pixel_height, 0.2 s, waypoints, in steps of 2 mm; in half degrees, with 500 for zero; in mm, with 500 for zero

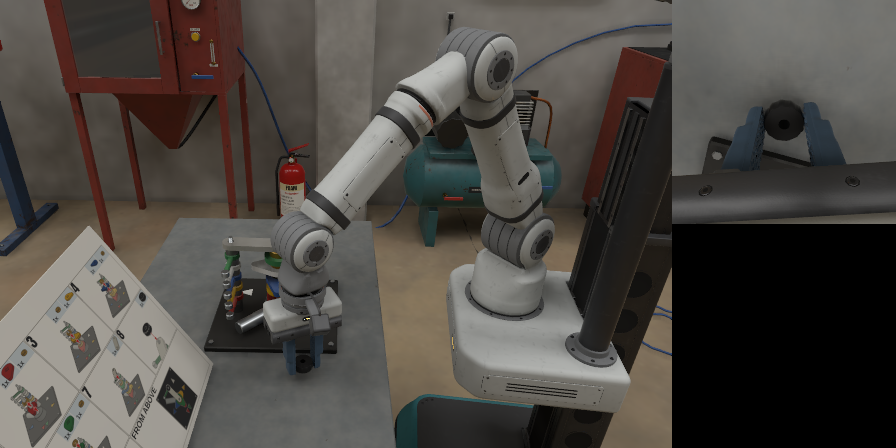R -45 581 604, -1 100 0, -91 -1 -40, 31. Camera 1434, 1 48 88, 100 -1 0

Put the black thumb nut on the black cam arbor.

R295333450501489500496
